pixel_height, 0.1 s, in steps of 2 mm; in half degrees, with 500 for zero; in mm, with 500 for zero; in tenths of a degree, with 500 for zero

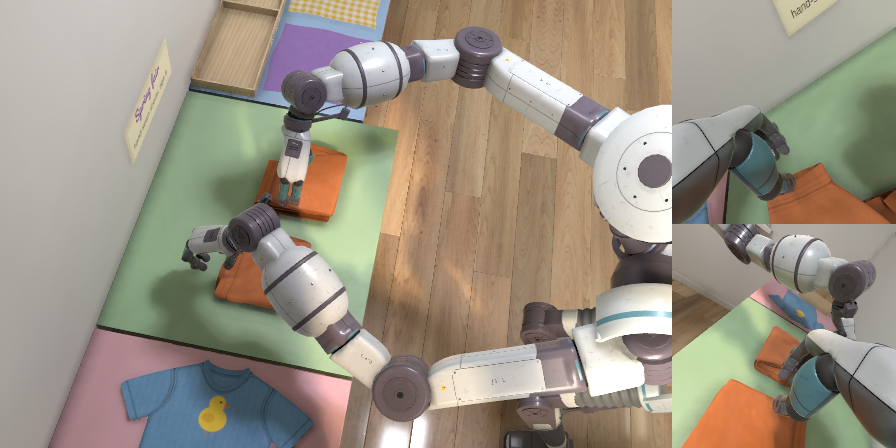R -7 1514 1013, 0 100 0, -28 0 -96, 29, tips 21 33 154, 30 83 154, 6 83 155. L -189 1570 843, 5 100 -1, 98 -5 -18, 34, tips 21 -31 153, 30 -85 154, 6 -85 154. Base. Camera 2389, 5 85 52, 100 -6 0

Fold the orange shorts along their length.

R295189437500500500501t500500500i500500500m500500500 L214259414501500504501t500500500i500500500m500501500 B500500500
